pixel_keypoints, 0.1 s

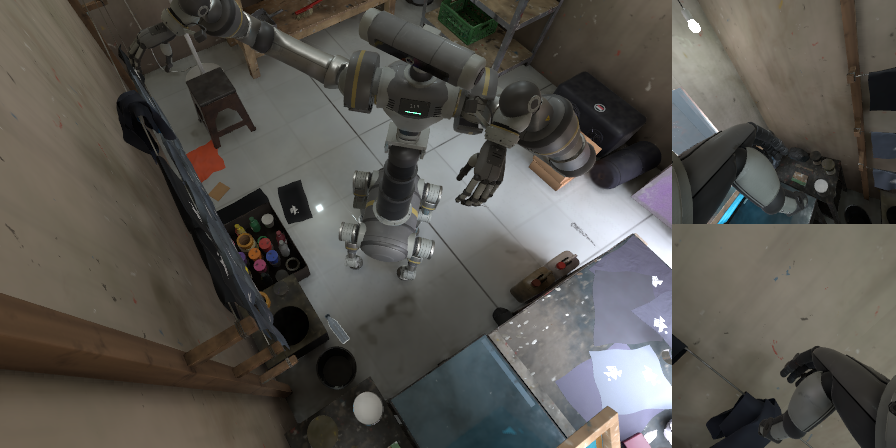R -474 -404 965, -35 59 73, -80 22 -56, 56, tips 13 5 104, 18 73 105, 3 74 105, -11 74 102, -23 73 92. L 272 -78 808, -32 48 81, 15 -82 55, 50, tips 13 -8 104, 17 -70 106, 4 -71 106, -10 -71 102, -23 -73 92. Camera 2253, -3 -44 -90

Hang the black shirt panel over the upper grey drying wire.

R330194502344262501317262507t500500500i500500500m500501499r501500499l500501500 L660392500623429498624462502t500500500i500500500m500500500r500500500l500500500
